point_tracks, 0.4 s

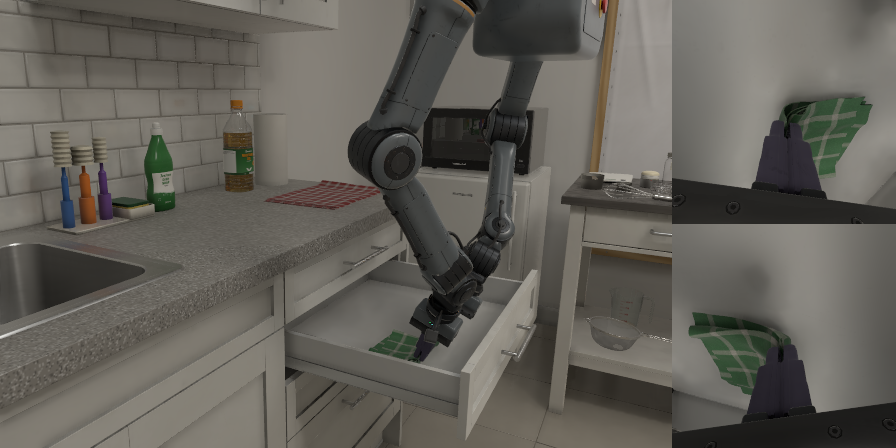R 245 263 1312, -46 88 13, 81 47 -35, 3. L 190 284 1220, -22 79 56, -81 -48 35, 3. Base. Camera 1220, 1 -97 -24
0: (462.7, 290.0, 1.296)
1: (434.0, 331.0, 1.316)
2: (442.4, 336.2, 1.308)
10: (438.9, 313.2, 1.152)
11: (416.5, 348.4, 1.224)
12: (425.6, 354.3, 1.216)
base: (0.000, 0.000, 0.000)

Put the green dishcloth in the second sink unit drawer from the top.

0: (465.4, 294.1, 1.296)
1: (437.2, 335.3, 1.315)
2: (444.6, 339.9, 1.308)
10: (442.2, 318.3, 1.150)
11: (420.0, 353.7, 1.221)
12: (428.0, 358.9, 1.214)
